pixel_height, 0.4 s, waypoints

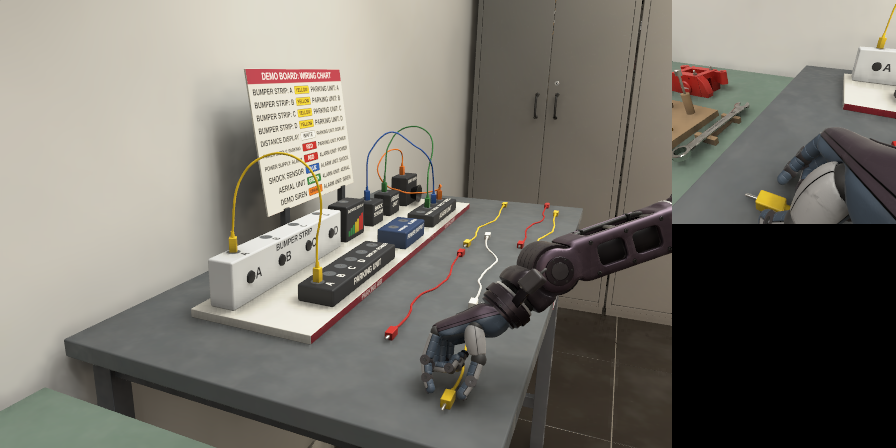R 135 377 623, -25 79 -56, -90 2 44, 16, tips 13 20 104, 13 59 106, 5 36 62, -8 33 55, -18 32 50. Base. Camera 396, 0 26 97, 100 1 0

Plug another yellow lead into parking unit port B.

R447391013499499500501t500500500i500500500m500500500r500500500l500500500 B500500500
